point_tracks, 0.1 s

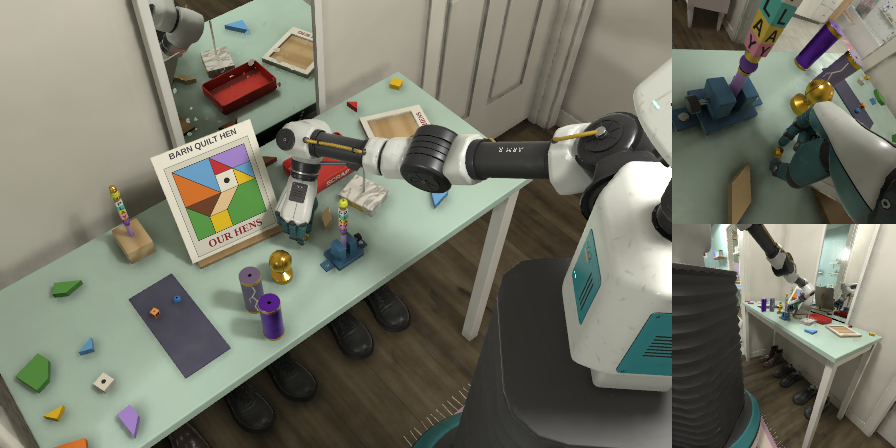R -68 23 1520, 2 62 78, -32 74 -59, 11, tips 15 28 124, 15 64 125, 6 43 74, -10 40 66, -21 39 59. Base. Camera 2019, -2 -62 -78
0: (300.9, 197.7, 1.426)
1: (306.5, 228.1, 1.529)
2: (301.6, 238.6, 1.511)
3: (0.015, 0.028, 0.124)
4: (0.015, 0.064, 0.125)
5: (0.006, 0.043, 0.074)
6: (-0.010, 0.040, 0.066)
7: (-0.021, 0.039, 0.059)
base: (0.000, 0.000, 0.000)

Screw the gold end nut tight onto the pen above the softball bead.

0: (301.1, 198.1, 1.427)
1: (306.2, 229.5, 1.528)
2: (302.4, 237.6, 1.514)
3: (0.015, 0.033, 0.124)
4: (0.015, 0.059, 0.125)
5: (0.006, 0.043, 0.075)
7: (-0.021, 0.039, 0.060)
